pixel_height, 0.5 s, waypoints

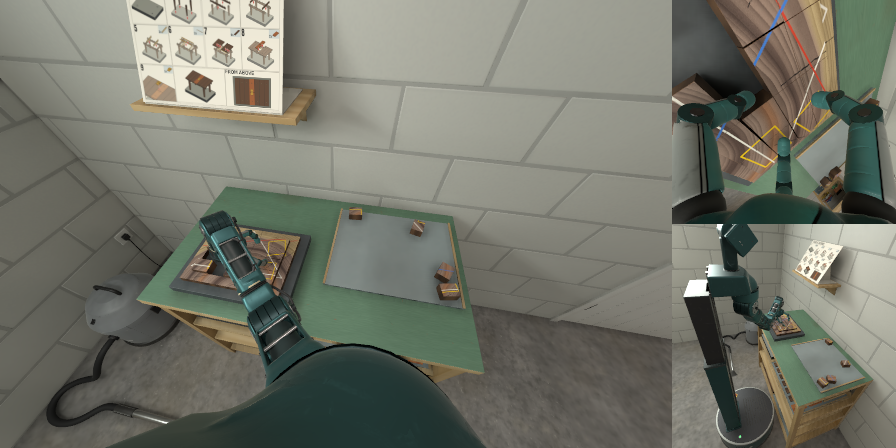R -278 647 425, 31 86 40, 85 -44 30, 75, tips 0 -47 152, 39 22 153, -40 23 152. Base. Camera 733, 0 76 66, 100 0 0

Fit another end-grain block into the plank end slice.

R254248115500503500501t500500500i500500500m500500500 B500500500
